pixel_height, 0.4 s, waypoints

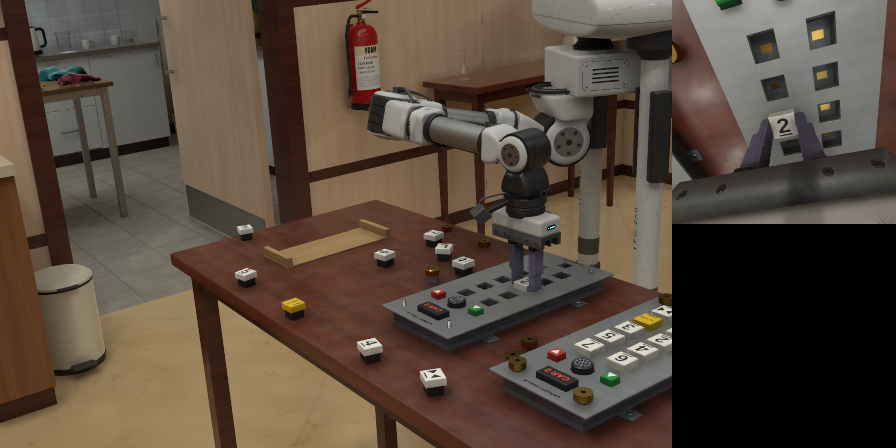R 279 537 1298, 0 100 0, -54 0 84, 29. Base. Camera 585, -2 30 95, 100 8 0

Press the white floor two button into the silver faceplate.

R525286036500500500490 B500500500
